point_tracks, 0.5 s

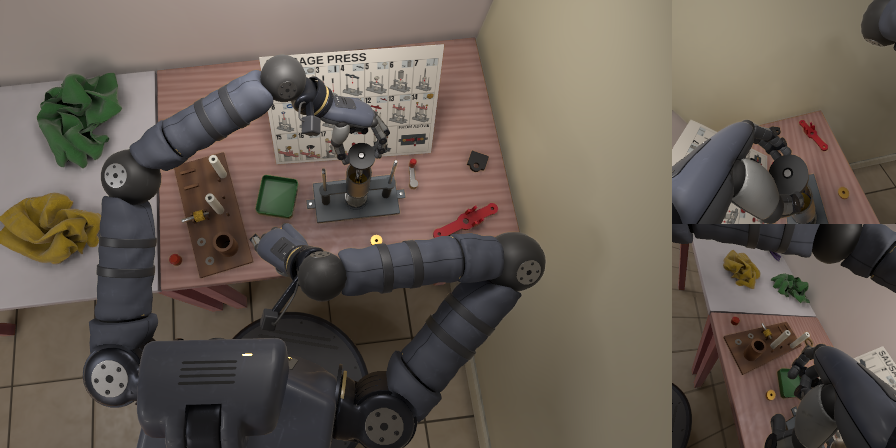R -107 74 902, 1 27 96, -75 -64 18, 30, tips 16 16 107, 16 78 108, 6 44 74, -10 40 66, -22 39 59. L 48 -135 902, 15 61 78, -96 29 -4, 46, tips 15 -17 124, 24 -77 126, 6 -78 125, -10 -43 56, -22 -41 51. Base. Camera 1869, 0 -27 -96
0: (270.7, 247.9, 0.786)
1: (289.0, 269.9, 0.897)
2: (270.0, 252.8, 0.906)
3: (0.016, 0.016, 0.107)
4: (0.016, 0.078, 0.108)
5: (0.006, 0.044, 0.074)
6: (-0.010, 0.040, 0.066)
7: (-0.022, 0.039, 0.059)
10: (352.5, 102.7, 0.809)
11: (343.7, 157.8, 0.901)
12: (376.5, 148.2, 0.904)
13: (0.015, -0.017, 0.124)
14: (0.024, -0.077, 0.126)
15: (0.006, -0.078, 0.125)
16: (-0.010, -0.043, 0.056)
17: (-0.022, -0.041, 0.051)
base: (0.000, 0.000, 0.000)

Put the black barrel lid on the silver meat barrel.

0: (270.5, 247.9, 0.786)
1: (288.9, 269.9, 0.897)
2: (269.9, 252.8, 0.906)
4: (0.016, 0.077, 0.108)
7: (-0.021, 0.039, 0.059)
10: (350.9, 121.0, 0.875)
11: (346.2, 169.6, 0.967)
12: (369.9, 162.6, 0.969)
13: (0.016, -0.037, 0.120)
14: (0.023, -0.067, 0.124)
15: (0.006, -0.067, 0.123)
16: (-0.011, -0.043, 0.055)
17: (-0.021, -0.041, 0.052)
